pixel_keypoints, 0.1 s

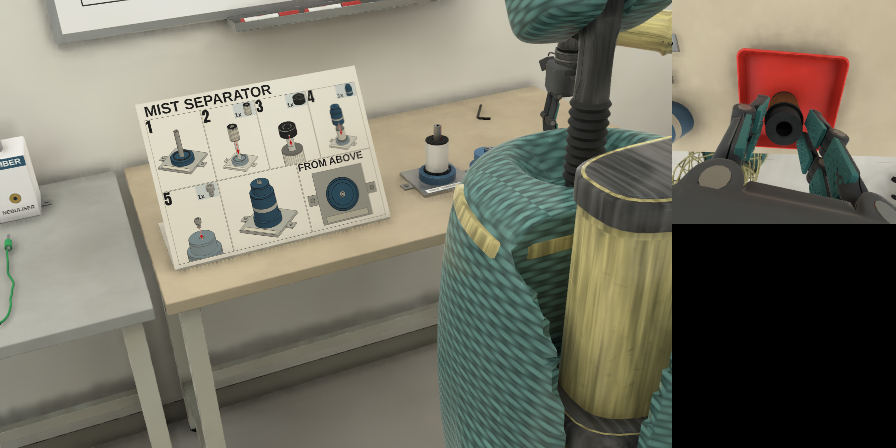R 467 -190 1514, 6 87 50, 99 -11 6, 46. Base. Camera 700, -6 -87 -49

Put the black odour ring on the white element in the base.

R731277500715362500736359499 B500500500
